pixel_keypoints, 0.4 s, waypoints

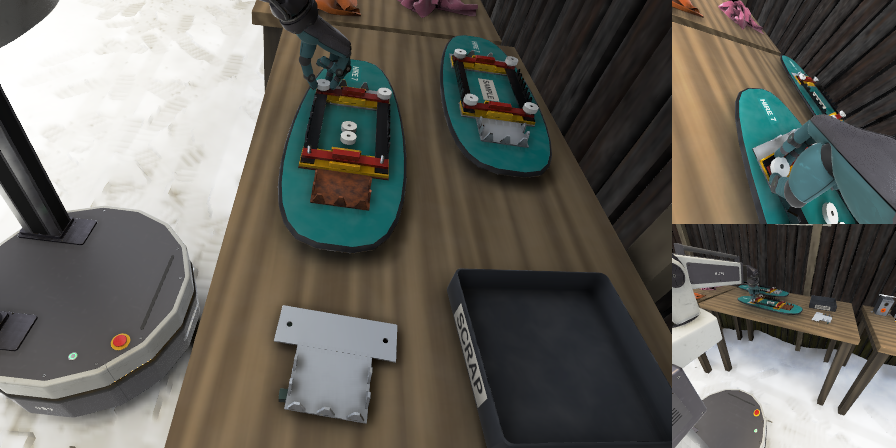R -26 -275 820, -11 68 72, 90 -24 36, 19, tips 15 30 122, 24 64 123, 5 65 123, -8 29 65, -16 31 56. Base. Camera 1338, 10 -67 -73

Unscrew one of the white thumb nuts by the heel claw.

R492190497484290498488281500t501514496i499491498m501493497r500500498l500500502 B500500500
